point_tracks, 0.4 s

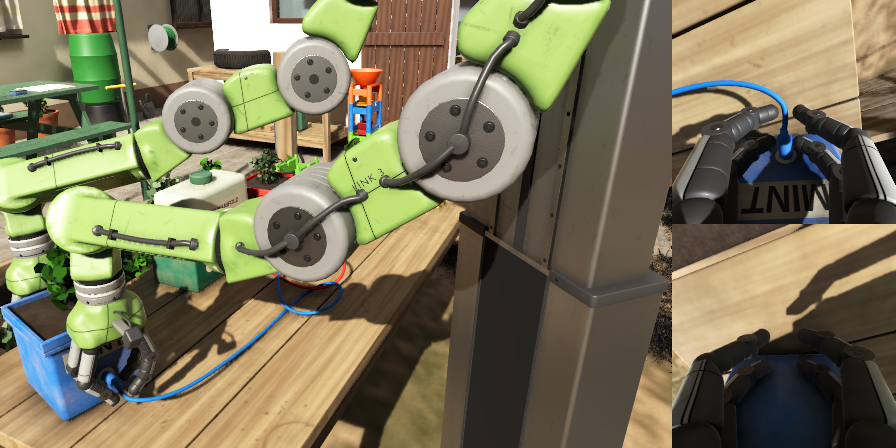R -460 184 867, 9 94 32, 66 -29 69, 26, tips 18 -21 147, 18 21 146, -18 21 146, -18 -23 146. L -306 226 738, -3 91 41, -72 27 -64, 13, tips 19 16 146, 18 -13 146, -18 -16 146, -18 18 146. Base. Camera 542, -1 -92 -38
0: (38.4, 267.7, 0.829)
1: (43.0, 340.4, 0.851)
2: (71.7, 328.2, 0.883)
3: (0.018, -0.021, 0.147)
4: (0.018, 0.021, 0.146)
5: (-0.018, 0.021, 0.146)
6: (-0.018, -0.023, 0.146)
10: (104.8, 311.8, 0.689)
11: (106.0, 388.8, 0.728)
12: (129.3, 377.9, 0.749)
13: (0.019, 0.016, 0.146)
14: (0.018, -0.013, 0.146)
15: (-0.018, -0.016, 0.146)
16: (-0.018, 0.018, 0.146)
base: (0.000, 0.000, 0.000)

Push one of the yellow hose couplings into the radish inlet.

0: (37.1, 266.9, 0.832)
1: (41.6, 339.3, 0.854)
2: (70.3, 327.1, 0.886)
5: (-0.018, 0.022, 0.146)
6: (-0.018, -0.022, 0.147)
10: (105.2, 312.7, 0.688)
11: (101.3, 392.1, 0.723)
12: (134.5, 376.5, 0.753)
13: (0.018, 0.022, 0.146)
14: (0.018, -0.021, 0.147)
15: (-0.018, -0.022, 0.147)
16: (-0.018, 0.021, 0.147)
